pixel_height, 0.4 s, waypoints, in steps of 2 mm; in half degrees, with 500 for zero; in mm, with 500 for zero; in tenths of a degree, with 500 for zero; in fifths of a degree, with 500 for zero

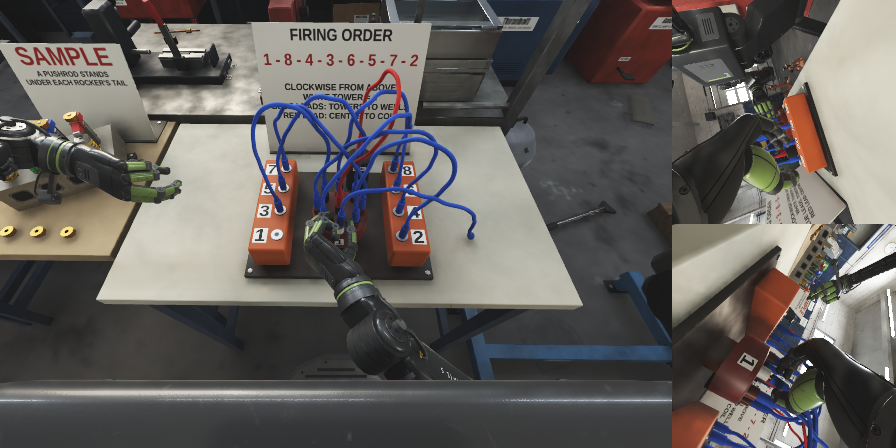R 6 433 281, 26 12 96, -97 1 26, 21, tips 15 28 124, 23 64 125, 6 64 125, -10 40 66, -22 39 59. L -338 427 381, 67 50 55, -64 0 77, 40, tips 15 -19 125, 24 -74 125, 6 -74 126, -10 -40 66, -22 -40 59. Base. Head 0 57. Camera 1428, 0 84 54, 100 0 0

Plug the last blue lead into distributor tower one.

R338220499498500500501t500500500i500500500m500501500r500500500l500500500 L167178500500500500499t500500500i500500500m500500500r500500500l500500500 B500500500
